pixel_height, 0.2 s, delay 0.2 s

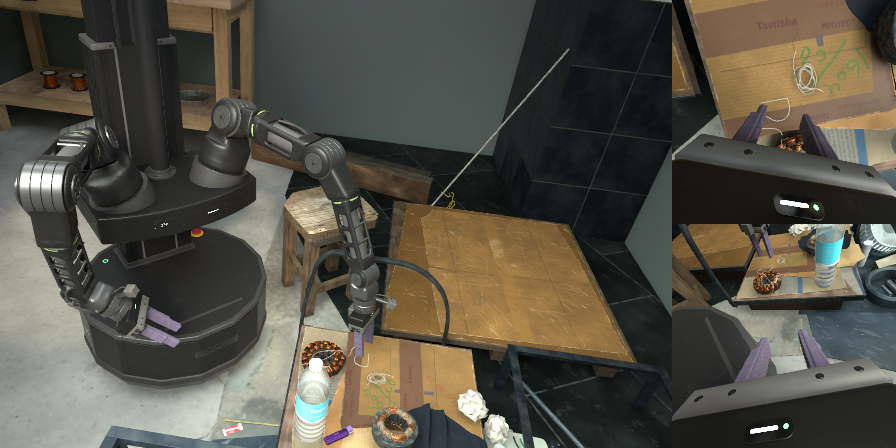R -336 998 962, 75 64 14, 18 0 -98, 45. L 186 1129 1090, 11 99 -7, -48 -1 -88, 53. Camera 1212, 5 54 84, 100 -9 0

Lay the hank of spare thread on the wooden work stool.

R173333215500500500500 L371352093485514476524
